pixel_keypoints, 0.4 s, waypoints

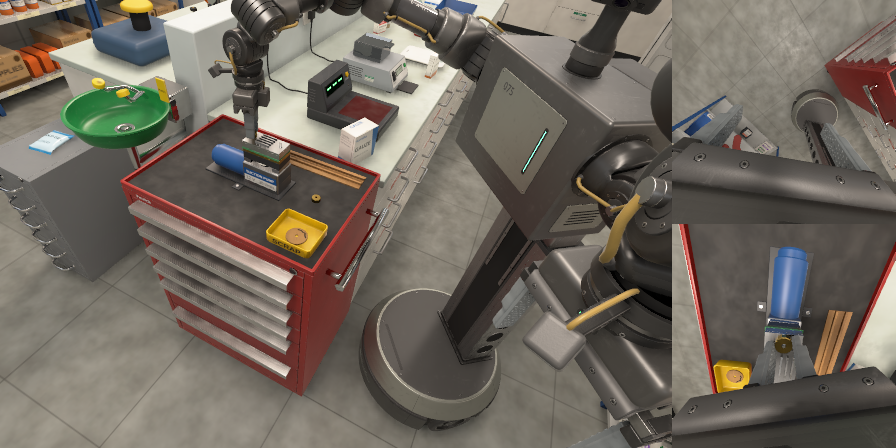R -211 -237 937, -10 69 72, 11 -71 70, 23. L 187 139 340, -10 69 72, -21 -72 66, 110. Camera 1576, 10 -69 -72

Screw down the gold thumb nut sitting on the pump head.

R413290500412359512419357488 L789621500
